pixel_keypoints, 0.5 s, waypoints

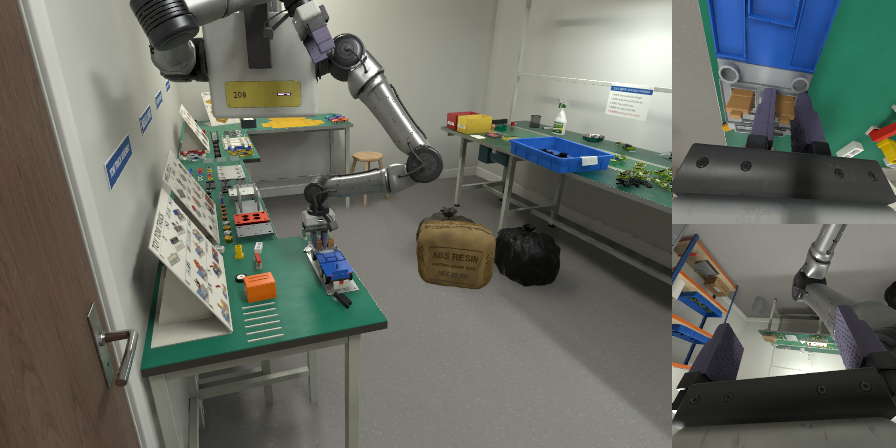R -34 -423 1043, 44 87 22, -20 -15 97, 94. L -54 57 1361, 1 92 40, -96 12 -26, 19. Base. Camera 674, -1 -92 -40

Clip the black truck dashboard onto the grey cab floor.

R463170500 L481472499474526498489523500 B500500500
